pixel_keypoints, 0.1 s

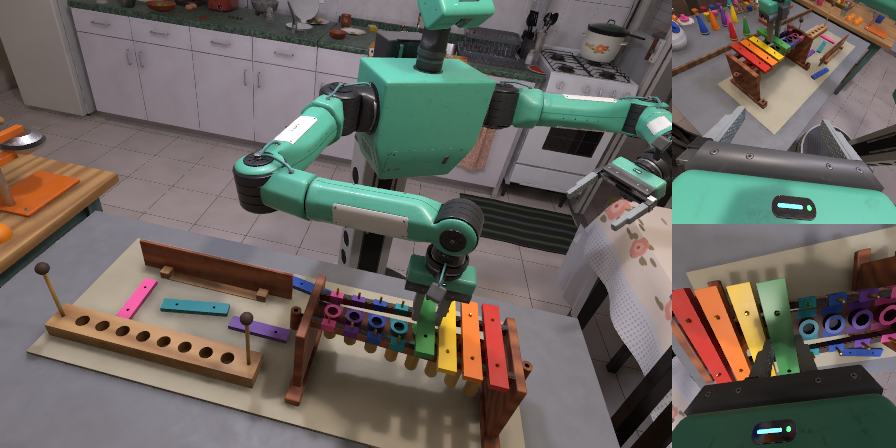R 169 170 772, -10 80 60, -97 -21 11, 31. L 554 -35 893, -81 58 7, -36 -59 72, 110. Base. Camera 811, 10 -79 -60

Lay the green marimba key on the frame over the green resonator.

R606567504601642505578633503 L803425500732450500781501500 B500500500
